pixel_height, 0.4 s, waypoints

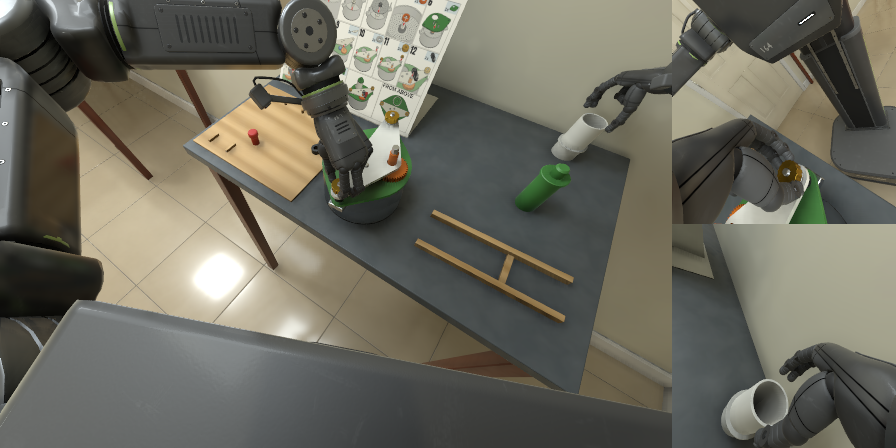R 553 375 478, 0 100 0, -3 0 100, 63, tips 13 2 104, 20 77 106, 5 77 105, -9 33 55, -18 33 50. L 4 350 276, 0 100 0, -55 0 83, 22, tips 14 -23 104, 20 -57 105, 4 -58 105, -8 -35 47, -18 -34 43. Base. Head 10 60. Camera 485, 0 87 50, 100 0 0

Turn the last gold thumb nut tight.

R601113111500500500501t500500500i501500500r500500500l500500500 L338183135500497500509t500504500i500495500m500496500r500501501l500501500 B500500500
